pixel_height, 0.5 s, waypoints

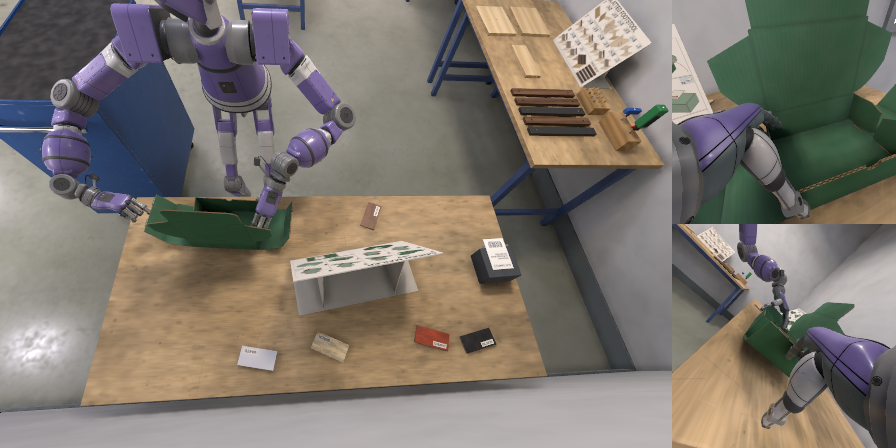R -594 983 491, 47 85 -24, 87 -50 -5, 63, tips 15 -7 124, 15 99 125, 6 44 75, -10 41 66. L -210 967 502, -47 88 -5, 2 7 100, 96, tips 15 19 119, 21 -110 122, 7 -115 121, -14 -110 121. Base. Camera 1039, 7 89 45, 100 -8 0

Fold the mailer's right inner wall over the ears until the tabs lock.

R166215086508492465464t500526500i500474500m500500500r500500500 L254216069502500500500t499500500m497502500r502502501 B500500500
